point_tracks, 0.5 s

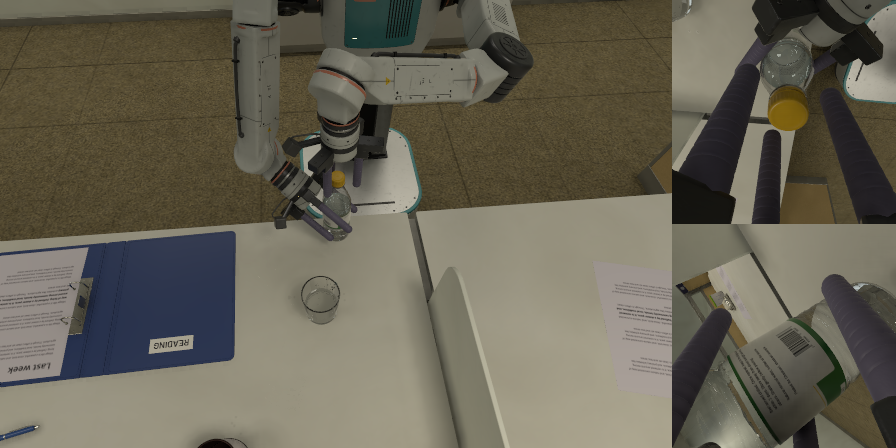R 16 1 940, 75 62 24, -64 58 50, 82. L 5 -88 834, -1 53 85, -41 -78 48, 57. Camera 880, 1 -53 -85
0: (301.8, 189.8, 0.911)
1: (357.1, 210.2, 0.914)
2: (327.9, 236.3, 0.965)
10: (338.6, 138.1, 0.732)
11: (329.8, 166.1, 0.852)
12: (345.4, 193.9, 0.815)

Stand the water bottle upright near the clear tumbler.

0: (301.4, 189.8, 0.911)
1: (353.5, 213.0, 0.920)
2: (330.8, 233.4, 0.959)
10: (338.3, 137.9, 0.732)
11: (329.7, 165.6, 0.853)
12: (345.2, 194.6, 0.815)
